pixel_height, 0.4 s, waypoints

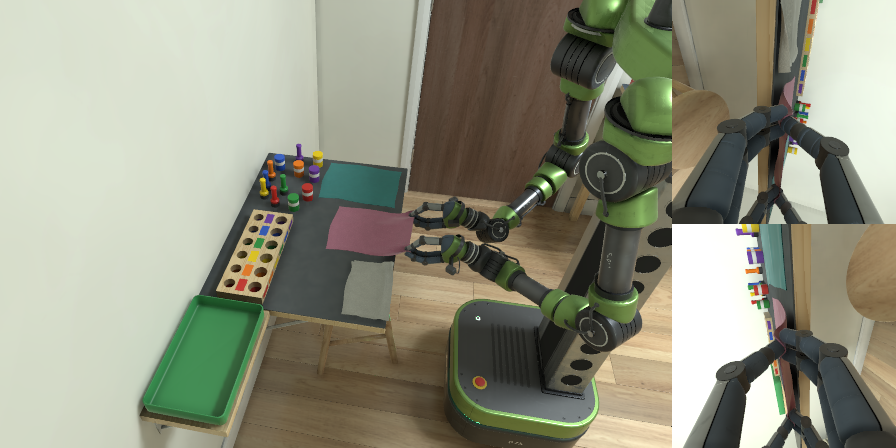R 239 1021 1107, -96 22 18, 22 97 -4, 0, tips 0 -5 146, 12 4 147, -12 3 147. L 212 1021 968, -96 22 19, -22 -97 4, 0, tips 0 2 145, 12 -5 146, -12 -5 146. Base. Camera 1045, 0 69 72, 100 0 0

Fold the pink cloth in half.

R425206064495501478500t500529480i500474485m500476486 L419241065495500478500t500471480i500524486m500523486 B500500500
